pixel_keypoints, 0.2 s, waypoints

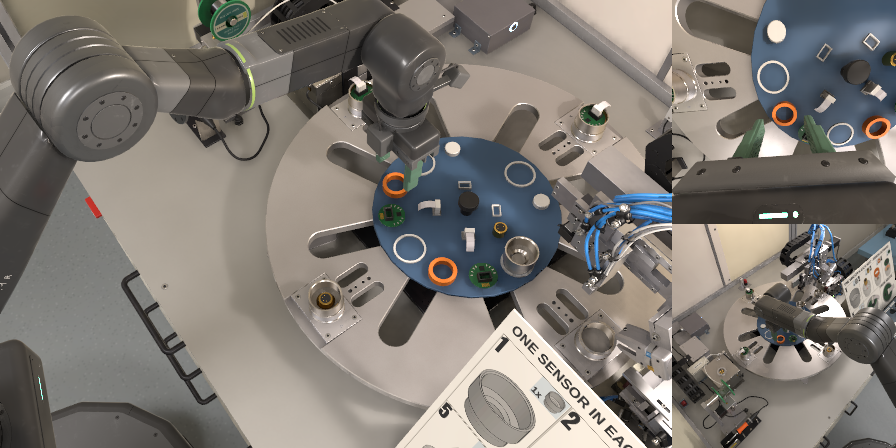R 89 -82 1001, 3 51 86, 59 69 -43, 54. Base. Camera 877, -3 -51 -86

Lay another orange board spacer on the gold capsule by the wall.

R563348516 B500500500
